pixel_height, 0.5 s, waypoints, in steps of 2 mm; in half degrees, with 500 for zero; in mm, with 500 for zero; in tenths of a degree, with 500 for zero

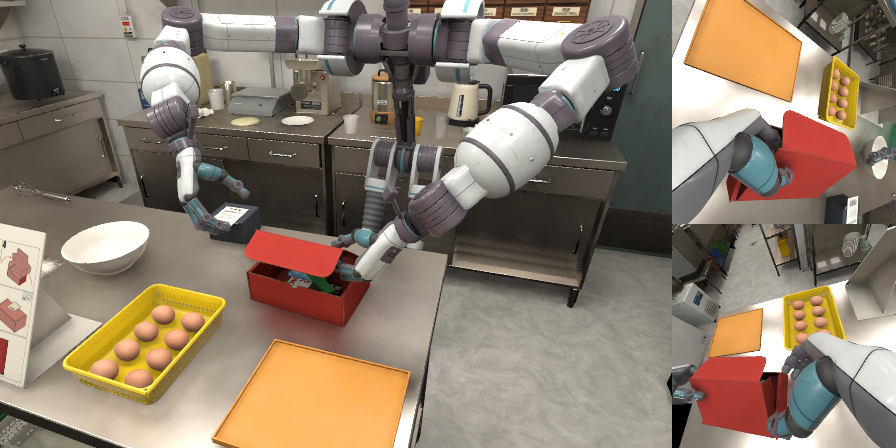R -252 448 885, 77 64 3, -40 53 -75, 73, tips 21 11 153, 30 105 154, 5 105 154. L -10 513 795, -68 28 68, 25 -79 56, 3, tips 22 -46 152, 29 -70 153, 6 -70 153. Base. Camera 1464, -1 49 87, 100 2 0

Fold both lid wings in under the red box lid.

R245203521483483537503t500499500i500501500m500501500 L336250475500500500497t501480493i500512496m501510495 B500500500
